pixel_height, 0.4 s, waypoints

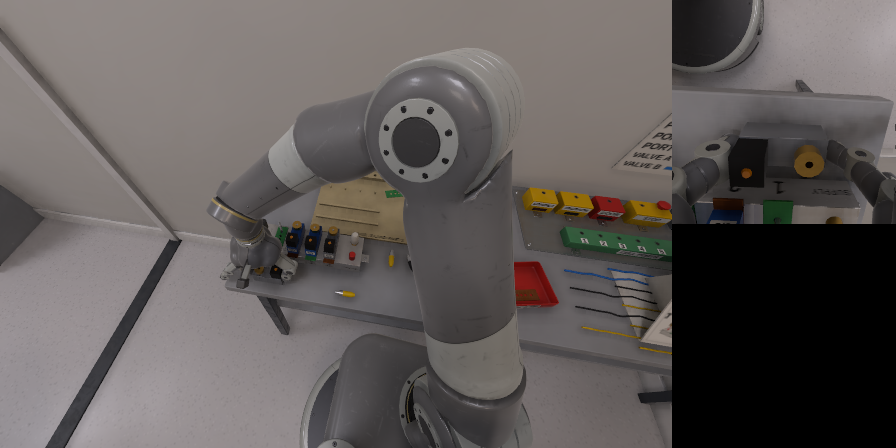R -180 689 318, 0 100 0, -98 0 18, 74, tips 0 -50 176, 30 107 171, 0 47 178, -30 104 172. Camera 730, 0 83 56, 100 0 0

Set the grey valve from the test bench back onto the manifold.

R261258110500500500485t500516498i500496502m500475496r500493503
